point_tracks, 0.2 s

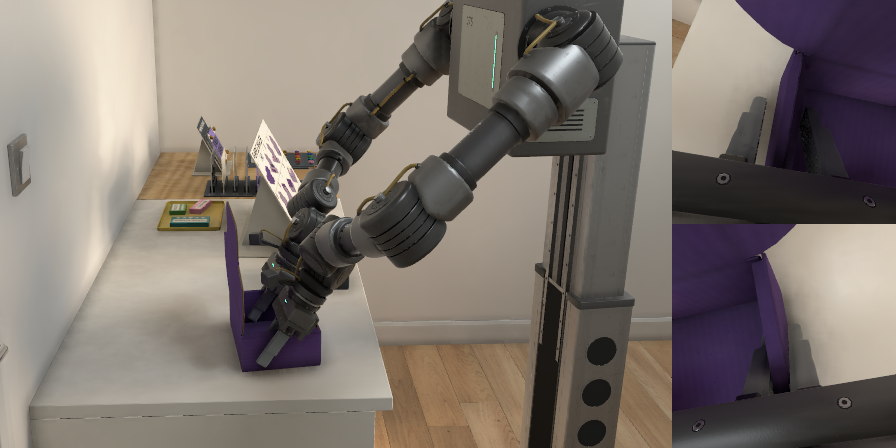R -168 181 1767, -57 81 14, -22 -31 92, 9. L -133 236 1570, -58 80 13, -20 -30 93, 32. Base. Camera 745, 1 -95 -31
0: (285.9, 264.7, 1.750)
1: (253.8, 314.6, 1.754)
2: (251.9, 308.7, 1.781)
10: (300.1, 300.7, 1.554)
11: (260.3, 346.8, 1.594)
12: (263.9, 359.4, 1.546)
base: (0.000, 0.000, 0.000)

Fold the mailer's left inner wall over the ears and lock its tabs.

0: (286.7, 269.6, 1.754)
1: (252.9, 318.3, 1.757)
2: (251.2, 312.6, 1.783)
10: (300.2, 302.4, 1.552)
11: (259.7, 350.4, 1.581)
12: (262.1, 358.2, 1.550)
